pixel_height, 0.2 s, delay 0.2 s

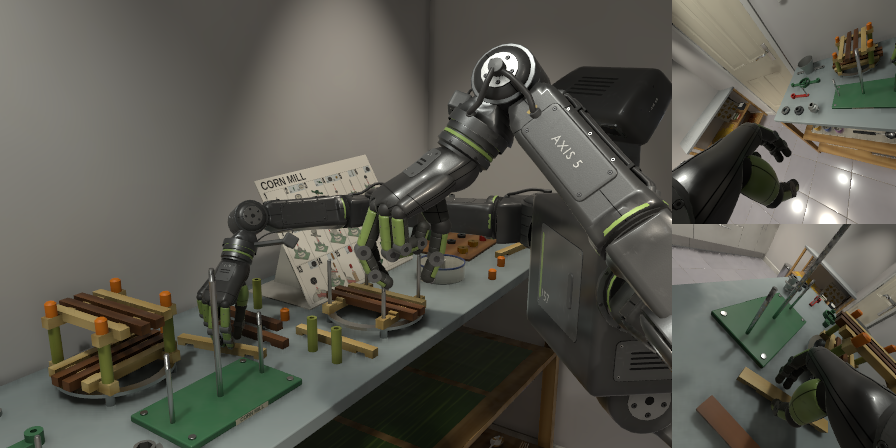R -202 513 1122, 1 100 1, -40 1 -92, 21, tips 15 29 125, 24 66 125, 7 65 125, -10 40 66, -21 39 60. L 71 237 674, 1 100 -1, 99 -1 15, 33, tips 15 -23 125, 24 -71 125, 6 -71 125, -10 -40 66, -22 -39 59. Base. Camera 545, -1 26 97, 100 2 0

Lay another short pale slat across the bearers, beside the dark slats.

R231343016500499500479t500503500i499495500m500496500r500500499l500500500 L405271308500500500501t500501500i500500500m500499500r500500500l500500500 B500500500
